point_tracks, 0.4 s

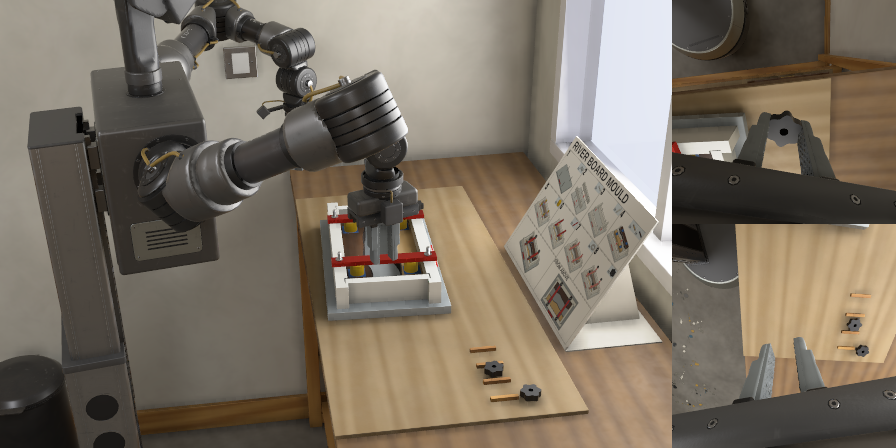R 82 52 1584, 4 89 45, 92 -21 33, 23. L -85 -150 2233, 4 89 45, 23 -45 86, 30. Base. Camera 1904, -4 -89 -45
0: (381.4, 189.9, 1.530)
1: (371.5, 255.8, 1.577)
2: (393.9, 250.2, 1.591)
10: (297.3, 114.6, 2.178)
11: (302.8, 157.2, 2.255)
12: (297.3, 165.3, 2.211)
base: (0.000, 0.000, 0.000)

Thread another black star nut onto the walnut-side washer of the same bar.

0: (381.7, 190.3, 1.529)
1: (371.7, 256.1, 1.577)
2: (394.1, 250.6, 1.591)
10: (306.1, 120.1, 2.143)
11: (309.7, 165.6, 2.207)
12: (307.8, 169.0, 2.189)
